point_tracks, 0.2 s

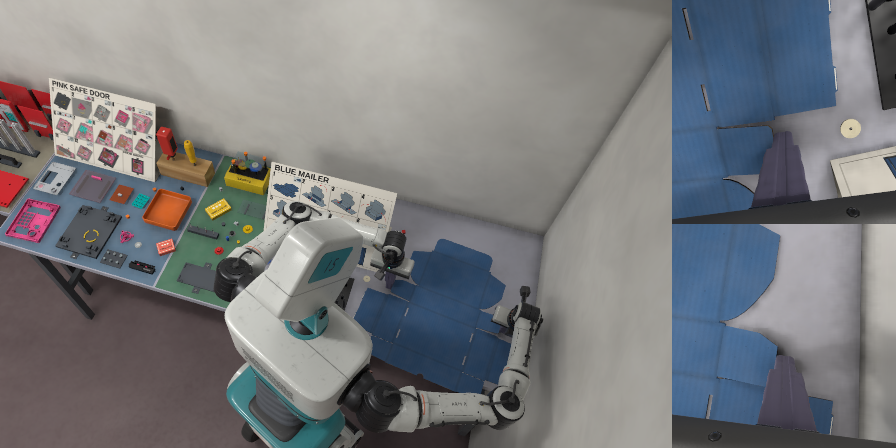R 534 334 1788, 3 32 95, 92 37 -16, 0. L 179 201 1869, 3 55 83, -92 -32 24, 0. Base. Camera 1696, 2 -54 -84
0: (512.6, 321.9, 1.675)
1: (499.6, 326.5, 1.790)
2: (505.6, 329.0, 1.787)
10: (390.8, 265.6, 1.769)
11: (386.0, 282.3, 1.871)
12: (391.6, 284.3, 1.866)
base: (0.000, 0.000, 0.000)

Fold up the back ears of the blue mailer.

0: (513.5, 321.2, 1.667)
1: (497.3, 324.3, 1.783)
2: (503.3, 327.1, 1.781)
10: (390.9, 264.1, 1.763)
11: (388.9, 282.1, 1.863)
12: (394.7, 283.9, 1.856)
